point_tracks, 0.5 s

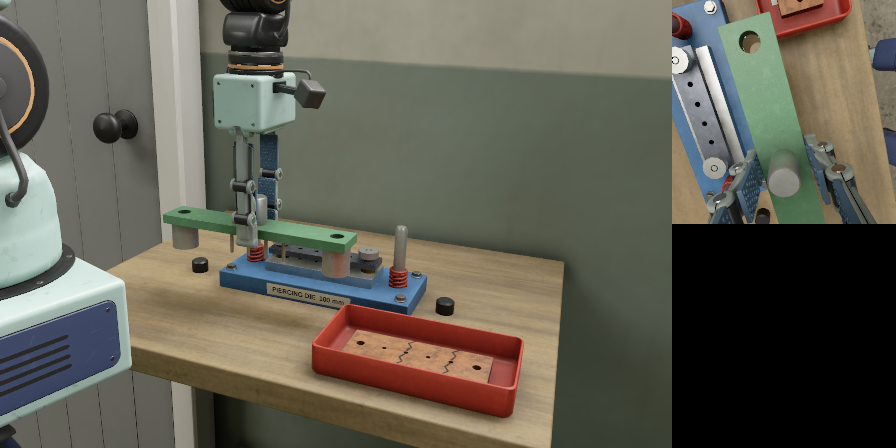R -98 -1 755, -3 95 31, -36 28 -89, 43. Base. Camera 355, 3 -95 -31
0: (255.7, 126.2, 0.717)
1: (268.3, 215.5, 0.783)
2: (244.5, 229.5, 0.727)
base: (0.000, 0.000, 0.000)

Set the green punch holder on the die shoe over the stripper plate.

0: (318.3, 76.2, 0.750)
1: (324.5, 166.4, 0.811)
2: (308.6, 174.9, 0.764)
